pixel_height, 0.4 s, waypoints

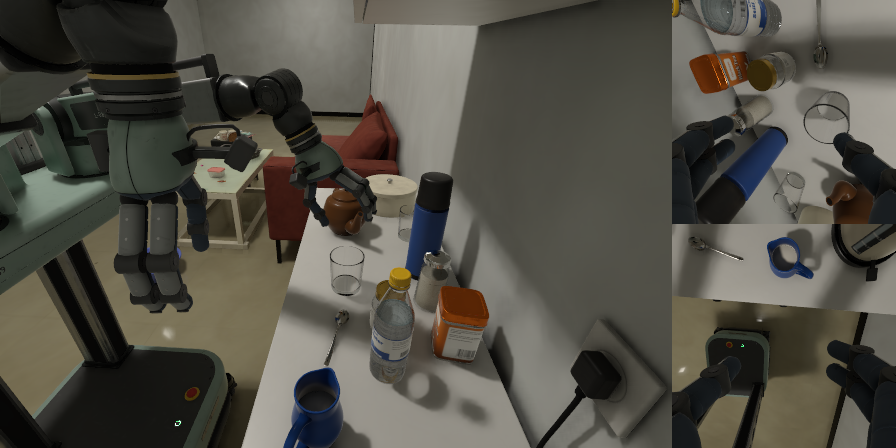R -149 192 258, 0 100 0, 8 0 -100, 78, tips 0 -48 145, 12 47 147, -12 47 147. L 23 276 535, 46 88 -4, -79 43 44, 90, tips 0 54 145, 12 -53 147, -12 -53 147. Camera 499, 1 48 88, 100 -2 0

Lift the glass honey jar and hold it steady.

R186264308500612500501t500500500i500500500m500500500 L352243184537563473500t500500500i500499500m500499500
